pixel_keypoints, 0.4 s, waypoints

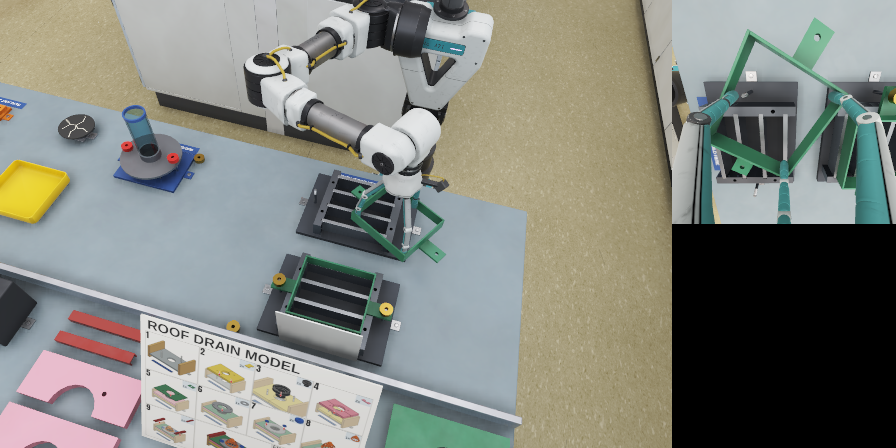R 133 -2 1104, -5 57 82, -71 55 -43, 154, tips 0 -85 203, 72 42 203, -72 42 203. Base. Camera 1861, 5 -56 -83

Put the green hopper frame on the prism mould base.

R534419532541425542515512517t500468487i546528474m454527474 B500500500
